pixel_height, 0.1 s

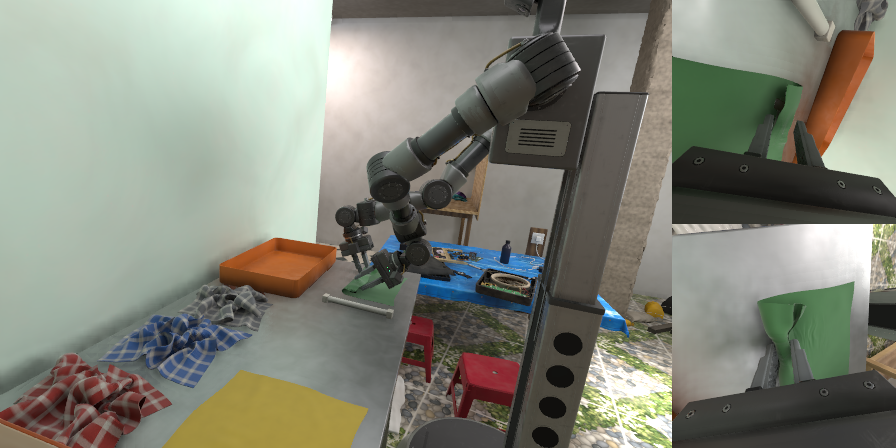R 137 432 1221, 38 92 -12, 87 -40 -29, 19. L 117 420 1084, -74 62 26, -59 -79 19, 30. Base. Camera 452, 2 21 98, 100 -8 0

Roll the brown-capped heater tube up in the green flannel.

R364270020500500500497 L361281033 B500500500
